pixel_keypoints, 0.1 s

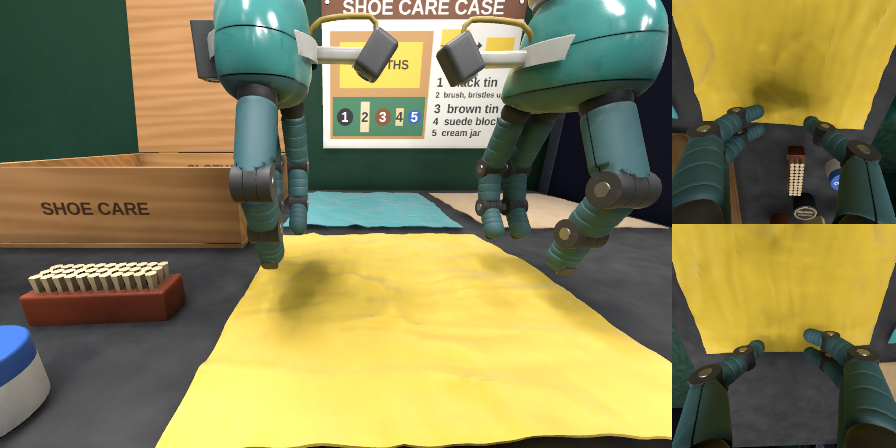R 149 6 208, 0 95 31, -1 -31 95, 43, tips 0 -31 146, 12 29 147, -12 30 147. L -44 3 209, 0 95 31, 2 31 -95, 43, tips 0 31 146, 12 -30 147, -12 -30 147. Base. Head 0 17. Camera 119, 0 -96 -29

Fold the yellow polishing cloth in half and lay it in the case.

R732279518721564530668517504t500500500i500500500m500500500 L430272523435555535448511508t500500500i500500500m500500500 B500500500 E501499
